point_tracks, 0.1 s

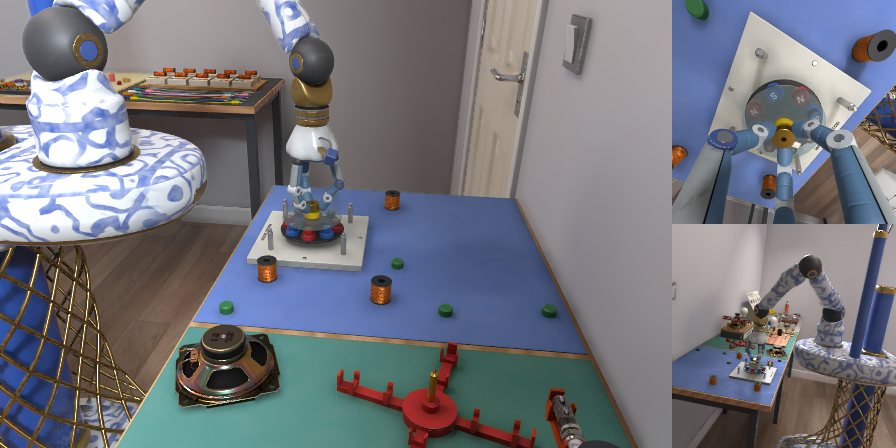R -44 -39 978, -2 90 43, -99 -7 12, 20, tips 0 -18 146, 16 9 146, -15 10 146. Base. Camera 471, 1 -90 -44
0: (311.1, 138.3, 0.927)
1: (322.1, 202.4, 0.975)
2: (300.5, 200.9, 0.980)
3: (0.000, -0.018, 0.146)
4: (0.016, 0.009, 0.146)
5: (-0.015, 0.010, 0.146)
base: (0.000, 0.000, 0.000)

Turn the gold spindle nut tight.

0: (310.9, 137.8, 0.925)
1: (318.1, 201.8, 0.975)
2: (304.4, 200.9, 0.978)
3: (0.000, -0.008, 0.141)
4: (0.003, -0.002, 0.138)
5: (-0.005, 0.001, 0.140)
